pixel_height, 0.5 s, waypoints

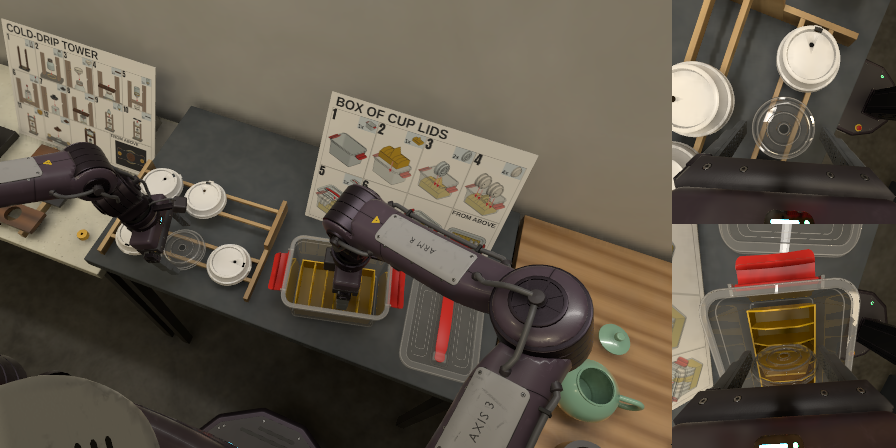R 67 853 333, 0 100 0, -13 0 -99, 91. L -287 898 424, 29 96 -2, -5 0 -100, 105. Base. Camera 944, 5 88 48, 100 -6 0

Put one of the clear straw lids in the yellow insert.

R343285063500500500507 L182247031501500499497 B500500500
